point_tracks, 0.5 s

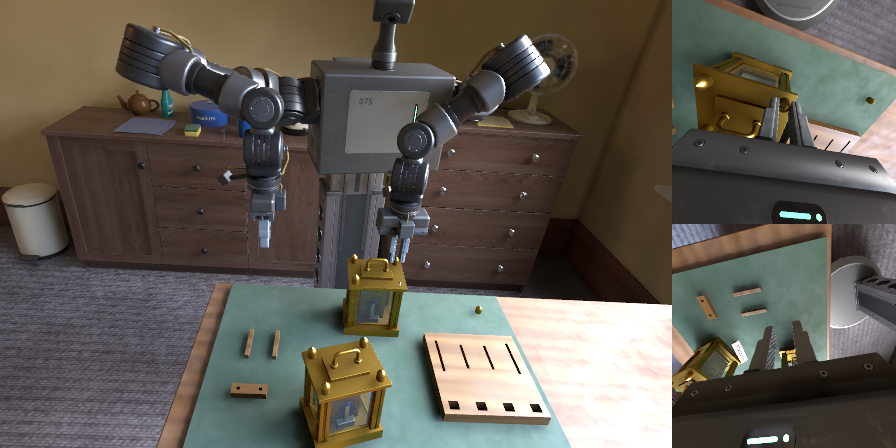R -157 30 981, -7 86 50, -5 -50 86, 23. L 144 77 1061, -7 86 50, 99 1 12, 14. Base. Camera 765, 7 -86 -50
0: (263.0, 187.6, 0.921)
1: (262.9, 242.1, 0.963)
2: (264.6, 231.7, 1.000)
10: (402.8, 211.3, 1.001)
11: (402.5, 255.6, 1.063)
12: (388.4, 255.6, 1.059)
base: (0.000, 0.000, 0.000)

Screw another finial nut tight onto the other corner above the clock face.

0: (263.1, 187.5, 0.921)
1: (262.9, 242.0, 0.963)
2: (264.6, 231.6, 1.000)
10: (402.3, 211.3, 1.001)
11: (397.6, 250.9, 1.079)
12: (392.5, 260.3, 1.043)
